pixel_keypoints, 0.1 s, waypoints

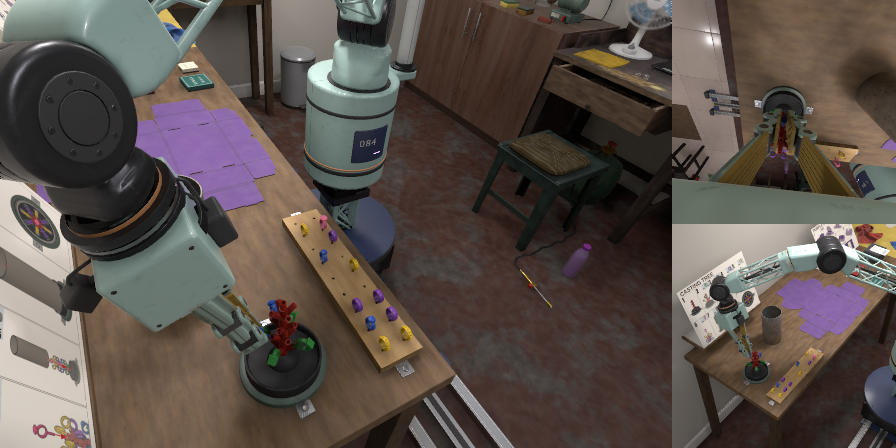R -113 136 509, 21 60 77, -49 -62 62, 10. Base. Camera 579, 8 -74 -67

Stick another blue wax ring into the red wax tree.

R375594522420670524414651512 B500500500
